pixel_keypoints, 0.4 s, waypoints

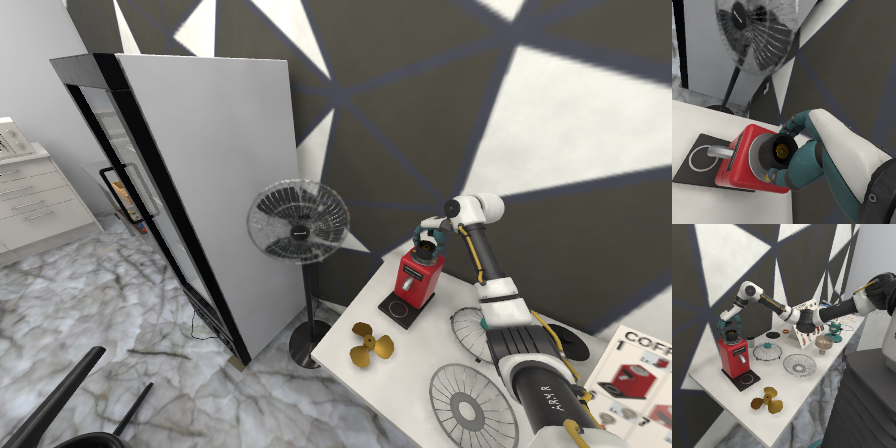R 296 77 732, 1 82 57, -51 -48 71, 52, tips 15 14 124, 23 81 125, 6 81 125, -10 41 57, -21 40 52. Base. Camera 725, 0 -82 -57

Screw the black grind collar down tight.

R598487501589542505588526497t501518497i499490499m500490498r499501499l500501499 B500500500
